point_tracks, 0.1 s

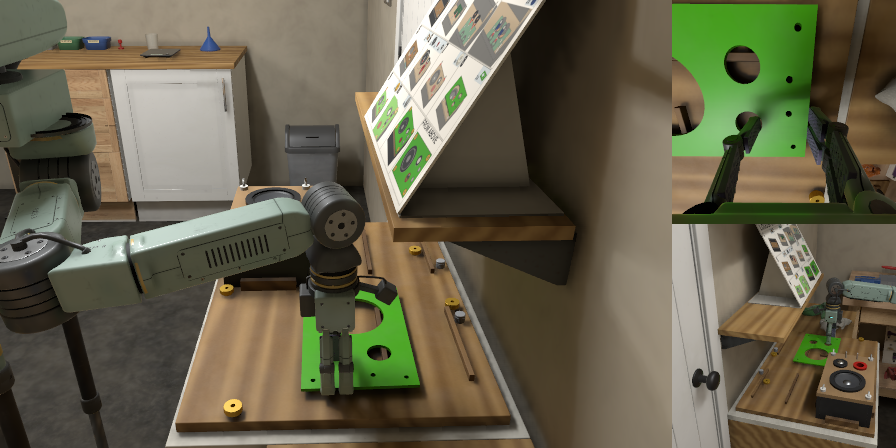R 0 209 816, 2 90 44, 3 44 -90, 59. Base. Camera 590, 0 -90 -44
0: (333.3, 296.6, 0.764)
1: (334.1, 348.4, 0.852)
2: (336.0, 384.6, 0.781)
base: (0.000, 0.000, 0.000)

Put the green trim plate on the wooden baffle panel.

0: (332.6, 292.0, 0.761)
1: (333.7, 346.1, 0.845)
2: (335.1, 377.8, 0.783)
